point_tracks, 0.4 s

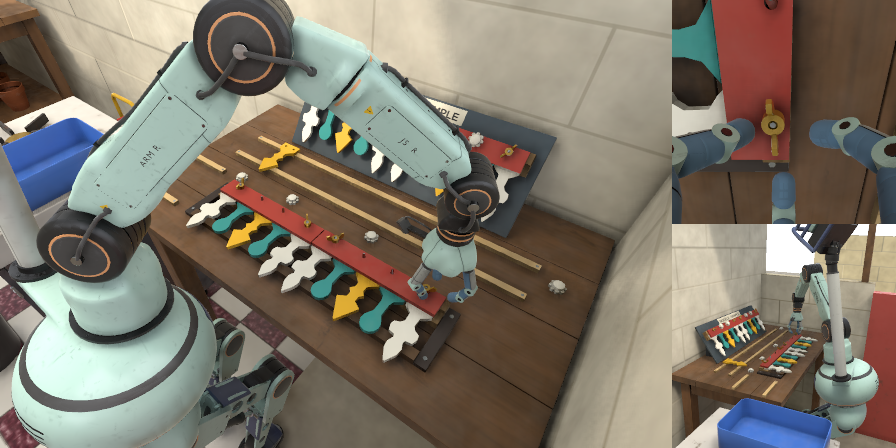R 194 120 741, 1 70 72, 92 -28 26, 44, tips 0 -32 146, 25 15 147, -25 14 147. Base. Camera 676, -2 -70 -71
0: (449.9, 244.7, 0.655)
1: (422.8, 292.0, 0.733)
2: (451.7, 281.0, 0.750)
3: (0.000, -0.032, 0.146)
4: (0.025, 0.015, 0.147)
5: (-0.025, 0.014, 0.147)
base: (0.000, 0.000, 0.000)

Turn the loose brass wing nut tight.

0: (442.6, 230.5, 0.677)
1: (416.9, 277.9, 0.755)
2: (445.3, 267.4, 0.772)
3: (0.000, -0.030, 0.147)
5: (-0.025, 0.015, 0.147)
